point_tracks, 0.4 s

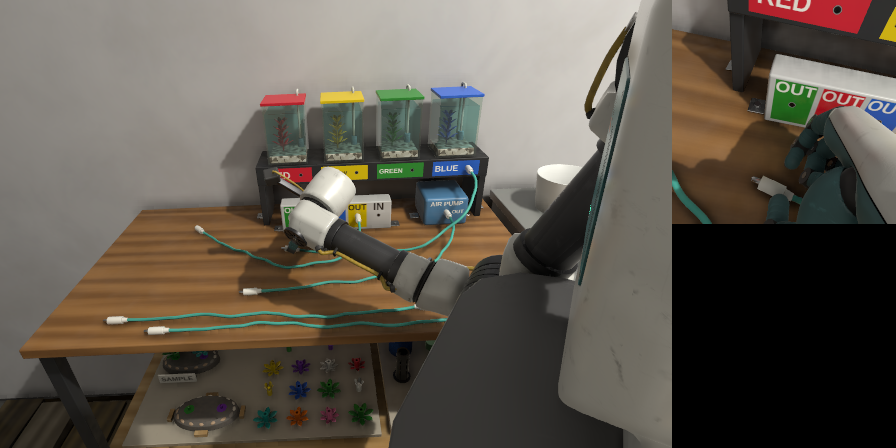R -90 43 864, -41 77 49, 14 -48 86, 13, tips 17 27 107, 17 67 108, 6 44 74, -10 41 66, -21 39 60. Base. Camera 466, -4 -88 -48
0: (314.3, 198.1, 0.805)
1: (290.5, 247.5, 0.850)
2: (294.2, 239.2, 0.879)
3: (0.017, 0.027, 0.107)
4: (0.017, 0.067, 0.108)
5: (0.006, 0.044, 0.074)
6: (-0.010, 0.041, 0.066)
7: (-0.021, 0.039, 0.060)
base: (0.000, 0.000, 0.000)

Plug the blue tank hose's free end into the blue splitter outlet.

0: (312.9, 208.0, 0.811)
1: (289.3, 255.5, 0.859)
2: (294.1, 247.2, 0.888)
3: (0.018, 0.027, 0.107)
5: (0.006, 0.044, 0.073)
